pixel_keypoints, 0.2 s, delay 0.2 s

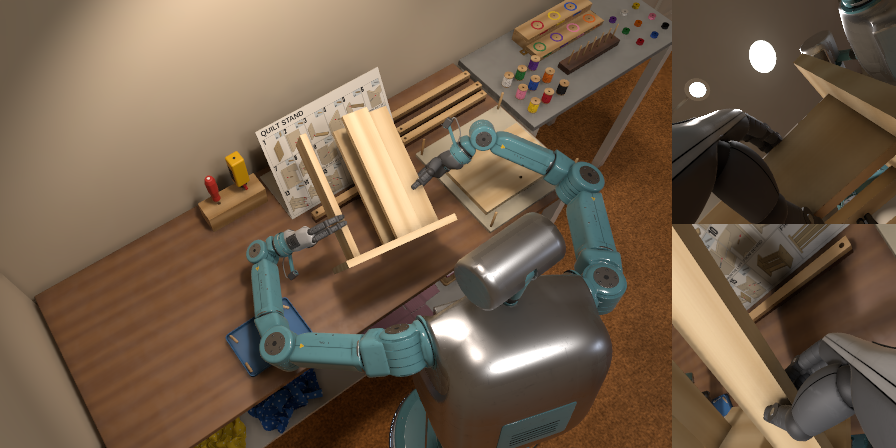R 207 -99 1628, -72 65 -23, -18 14 97, 11, tips 15 34 123, 21 60 125, 4 60 125. L 3 2 1574, 88 -41 23, -19 14 97, 84, tips 17 2 124, 21 -97 126, 4 -96 126. Base. Camera 2397, -2 -51 -86

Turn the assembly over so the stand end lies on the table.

R614405498585449506581449499t504537481i499471485m502484492 L468540500502506496514513507t499449493i499528501m500514499 B500500500
